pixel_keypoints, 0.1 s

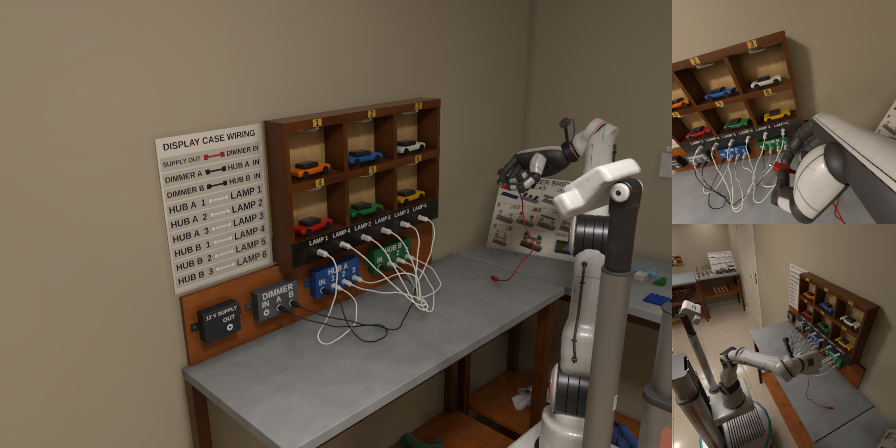R 498 -99 1734, -66 75 -7, -40 -27 88, 0, tips 25 51 154, 26 80 156, 9 64 89, -15 60 80, -31 60 72. Base. Camera 835, -4 -95 -31

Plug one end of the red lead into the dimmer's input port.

R697381488670420484665418485t501509496i502491495m500499501r500500500l501500500 B500500500
